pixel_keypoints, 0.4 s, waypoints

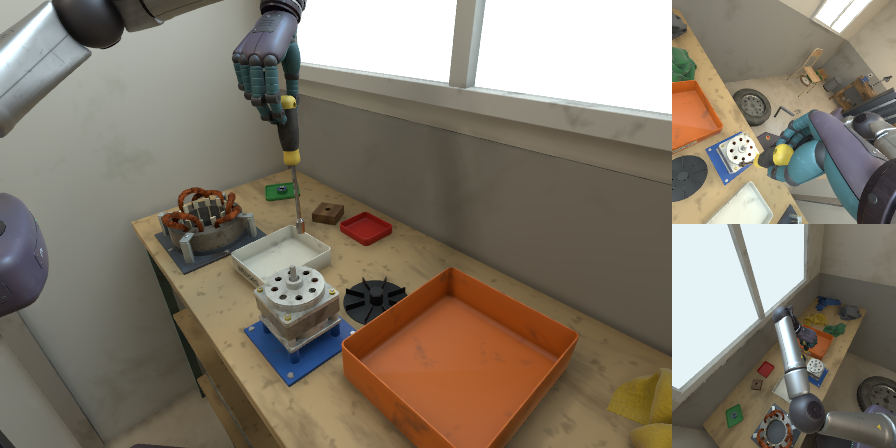R -81 -163 562, 5 86 51, -39 49 -78, 25, tips 17 17 126, 22 59 123, 5 56 125, -10 40 66, -21 39 60. Base. Camera 1360, -5 -86 -51

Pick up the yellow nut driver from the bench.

R439202491454333483443342503t500515498i500495498m500491495l500500499 B500500499
